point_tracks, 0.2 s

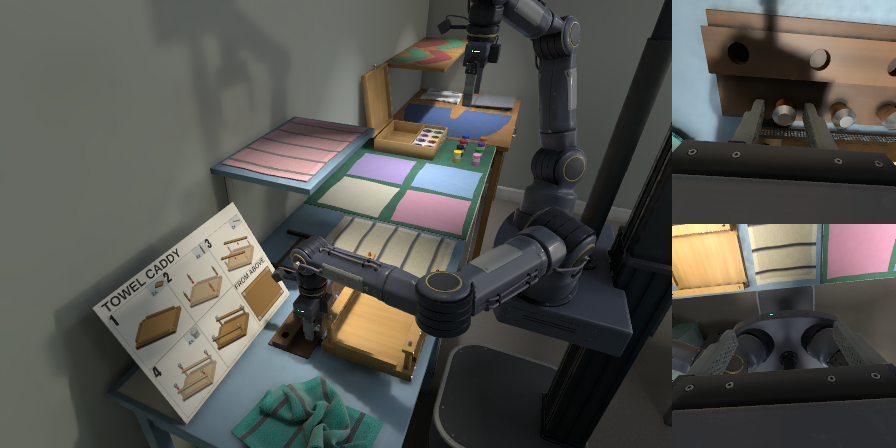R 326 -311 995, 0 84 54, 42 -49 76, 110. L -53 255 1023, 0 84 54, 42 -49 76, 44. Base. Camera 794, 0 -84 -54
0: (479.8, 39.5, 0.930)
1: (465.8, 100.7, 0.946)
2: (474.8, 86.9, 1.045)
10: (311.8, 289.8, 0.958)
11: (319.3, 317.7, 1.047)
12: (307.4, 335.4, 0.999)
base: (0.000, 0.000, 0.000)

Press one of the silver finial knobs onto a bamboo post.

10: (311.9, 291.6, 0.960)
11: (319.3, 319.3, 1.050)
12: (307.5, 337.0, 1.001)
